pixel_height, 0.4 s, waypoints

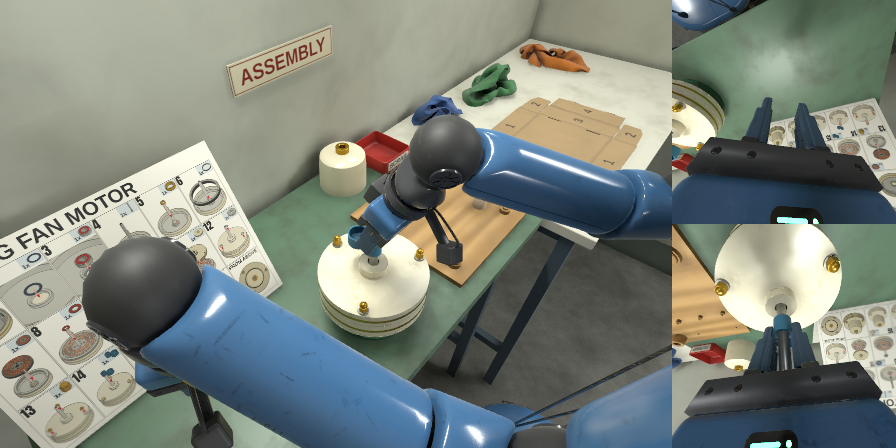R 42 444 411, -29 91 29, -70 1 -71, 24. L -150 441 192, -4 99 14, -96 0 -27, 34. Base. Camera 618, -2 71 71, 100 3 0

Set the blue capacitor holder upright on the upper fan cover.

R372251142500500500477 L218379176 B500500500
